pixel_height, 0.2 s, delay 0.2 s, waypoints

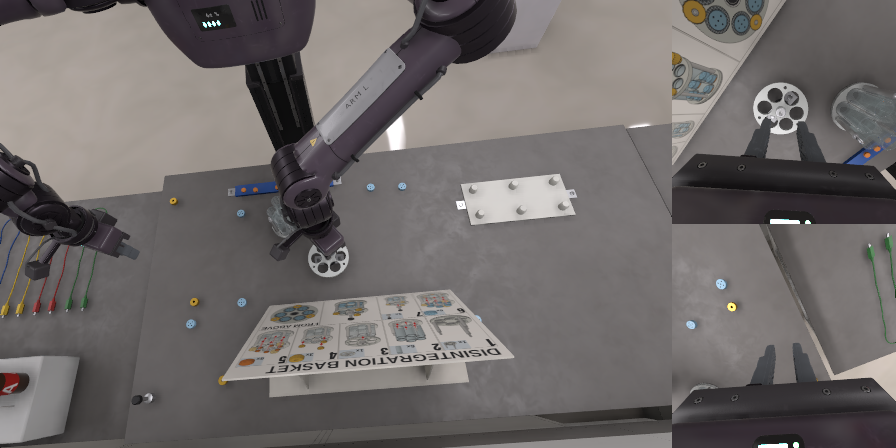R -500 634 226, 0 100 0, -95 0 31, 23. L -88 697 248, -1 100 0, -64 0 77, 34. Base. Camera 790, -8 92 39, 100 9 0

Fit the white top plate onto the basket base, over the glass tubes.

R125251156500500500500 L324247081500500500500 B500500500
